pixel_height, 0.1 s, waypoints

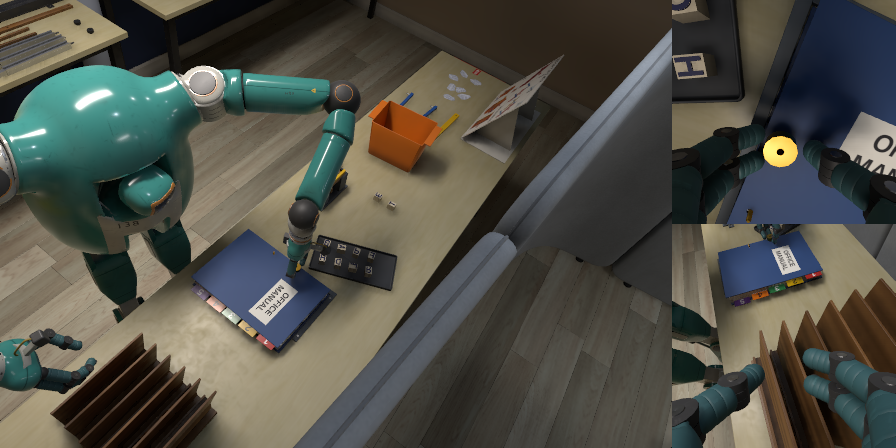R -340 883 329, 51 73 44, 62 4 -79, 29, tips 0 -24 145, 12 23 146, -12 23 146. L 54 1098 694, 0 100 0, -29 0 -96, 29, tips 0 24 145, 12 -23 146, -12 -23 146. Base. Camera 1152, 12 78 61, 99 -15 0

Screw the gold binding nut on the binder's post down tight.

R078355270500500500499t500500500i500500500m500500500 L296266055499440500499t500500500i500501500m500500500 B499500500
